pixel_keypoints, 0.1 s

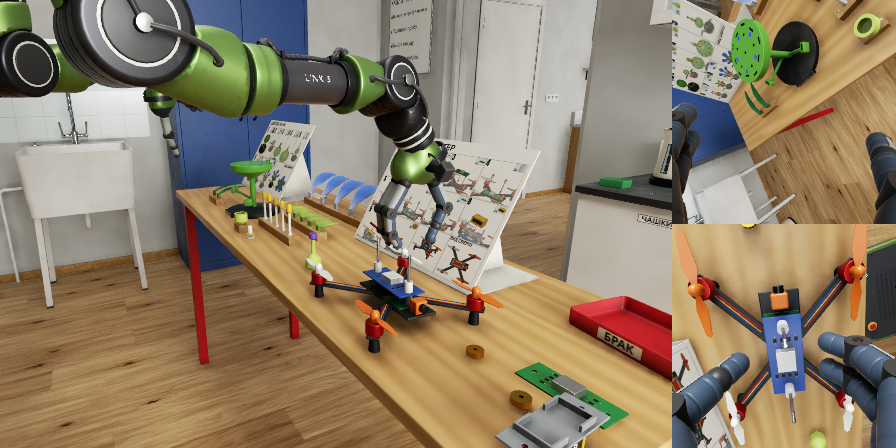R 122 19 723, -5 97 25, -91 6 -41, 54, tips 0 -36 145, 12 34 146, -12 35 147. L -389 -248 1177, 22 48 85, -21 87 -44, 126, tips 0 75 145, 12 -74 147, -12 -74 147. Base. Camera 1148, -1 -96 -27

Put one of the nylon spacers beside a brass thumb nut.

R582404500591514497558519504t500507501i500492500m500492500 L326307500 B500500500
